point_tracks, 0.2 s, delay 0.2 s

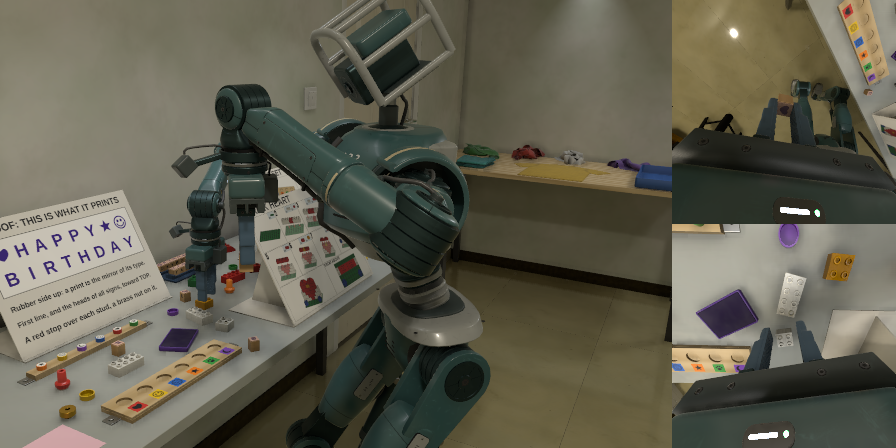R -297 157 1470, -3 96 27, 25 -25 93, 34. L -129 42 928, -1 96 27, -17 -27 95, 19. Base. Camera 633, 2 -96 -27
0: (204.6, 241.5, 1.438)
1: (200.5, 295.6, 1.445)
2: (210.8, 287.3, 1.496)
10: (243.9, 170.3, 0.896)
11: (245.5, 247.8, 0.946)
12: (246.6, 256.1, 0.909)
base: (0.000, 0.000, 0.000)

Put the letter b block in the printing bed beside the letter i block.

0: (232.1, 253.2, 1.363)
1: (233.2, 310.4, 1.370)
2: (232.8, 300.7, 1.421)
10: (243.9, 170.1, 0.895)
11: (245.6, 248.5, 0.942)
12: (246.5, 255.0, 0.913)
